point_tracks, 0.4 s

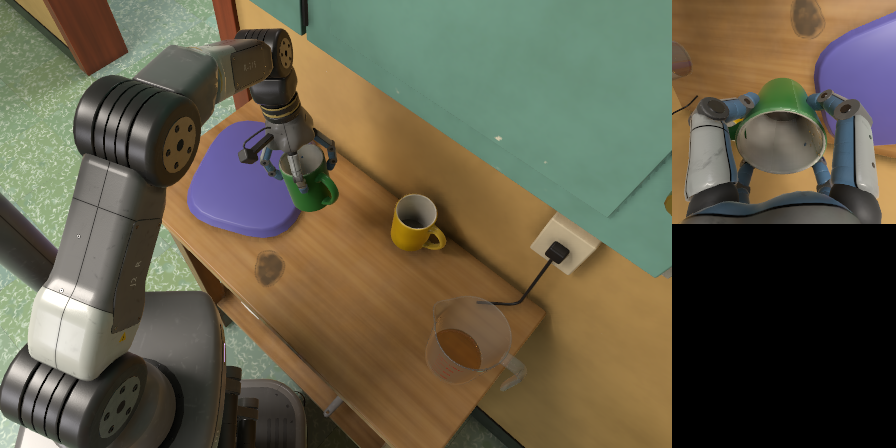R -58 -93 881, 18 62 77, -9 -77 64, 70, tips 0 -41 123, 39 0 123, 0 42 123, -46 0 123. Camera 918, 2 -49 -87
0: (283.1, 114.1, 0.789)
1: (302.5, 187.5, 0.852)
2: (300.1, 150.9, 0.909)
3: (0.000, -0.041, 0.123)
4: (0.039, 0.000, 0.123)
5: (0.000, 0.042, 0.123)
6: (-0.046, 0.000, 0.123)

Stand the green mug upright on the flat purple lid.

0: (255.7, 103.1, 0.839)
1: (266.6, 166.1, 0.922)
2: (265.2, 134.3, 0.961)
3: (0.000, -0.006, 0.110)
4: (-0.010, 0.003, 0.095)
5: (0.003, -0.008, 0.096)
6: (0.004, 0.003, 0.100)
